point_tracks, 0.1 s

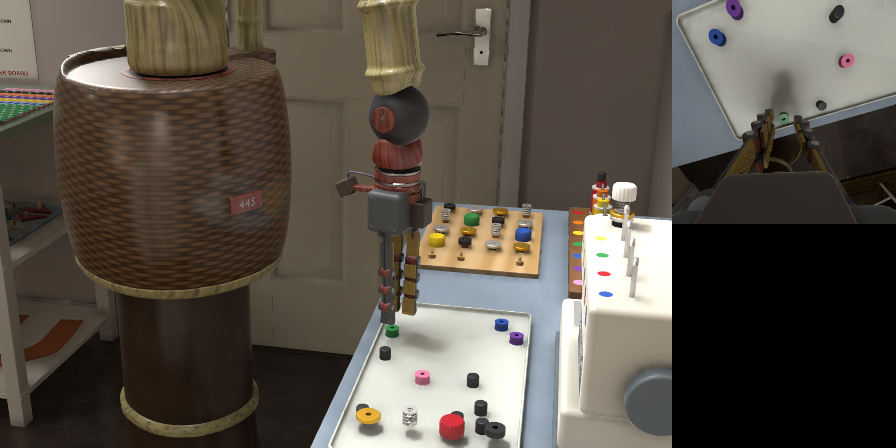R 84 116 1317, 0 94 33, -48 29 -83, 32. Base. Camera 608, -1 -94 -34
0: (395.6, 224.7, 1.277)
1: (401.4, 297.1, 1.338)
2: (386.0, 310.3, 1.295)
base: (0.000, 0.000, 0.000)

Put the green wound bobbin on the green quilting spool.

0: (395.7, 236.0, 1.282)
1: (401.5, 307.6, 1.344)
2: (386.1, 321.1, 1.300)
